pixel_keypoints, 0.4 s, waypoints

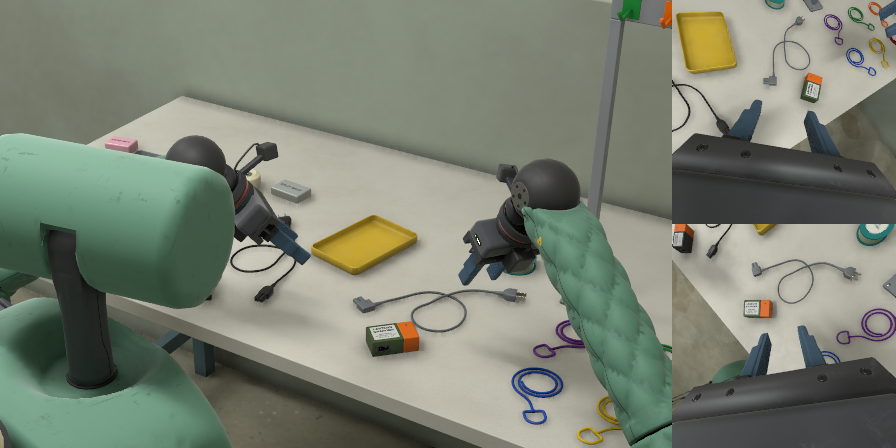R 209 71 1595, -30 54 79, 89 -14 44, 38. L -63 33 1684, 66 55 50, 30 41 -86, 60. Camera 995, 0 -88 -48

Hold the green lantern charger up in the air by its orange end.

R656493517609573514642563513 L457489498510585498497547498
